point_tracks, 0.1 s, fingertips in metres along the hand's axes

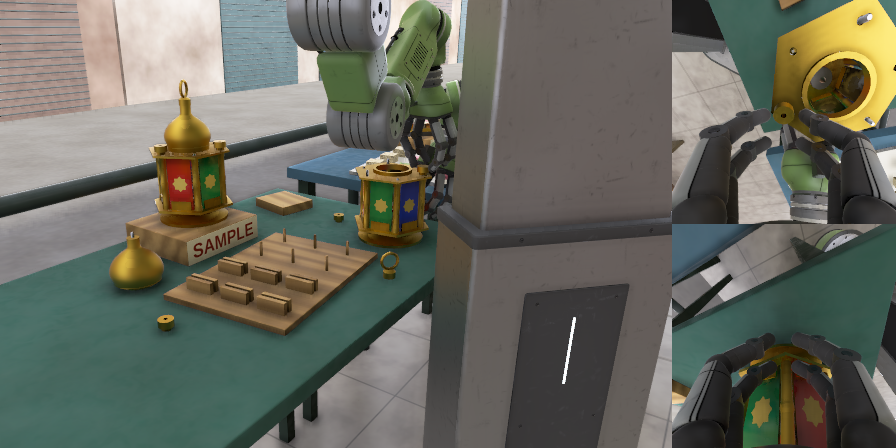R 190 -30 1212, -32 94 12, 54 29 -79, 17, tips 19 -17 147, 18 17 147, -18 16 147, -18 -17 147. L 185 -126 1105, 10 91 40, -64 -25 72, 31, tips 19 24 147, 18 -23 147, -18 -22 146, -18 23 147. Base. Camera 422, 0 -94 -34
0: (440.7, 156.5, 1.197)
1: (416.4, 206.8, 1.226)
2: (427.8, 211.4, 1.197)
3 thumb: (0.019, -0.017, 0.147)
4 index: (0.018, 0.017, 0.147)
5 middle: (-0.018, 0.016, 0.147)
6 ring: (-0.018, -0.017, 0.147)
10: (426.2, 99.2, 1.056)
11: (418.6, 157.4, 1.123)
12: (438.0, 161.6, 1.086)
13 thumb: (0.019, 0.024, 0.147)
14 index: (0.018, -0.023, 0.147)
15 middle: (-0.018, -0.022, 0.146)
16 ring: (-0.018, 0.023, 0.147)
base: (0.000, 0.000, 0.000)

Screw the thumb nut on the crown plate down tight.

0: (440.6, 159.6, 1.197)
1: (416.7, 209.8, 1.227)
2: (428.1, 214.5, 1.198)
5 middle: (-0.018, 0.020, 0.149)
6 ring: (-0.018, -0.016, 0.147)
10: (425.6, 99.1, 1.058)
11: (411.5, 158.1, 1.118)
12: (436.5, 160.0, 1.101)
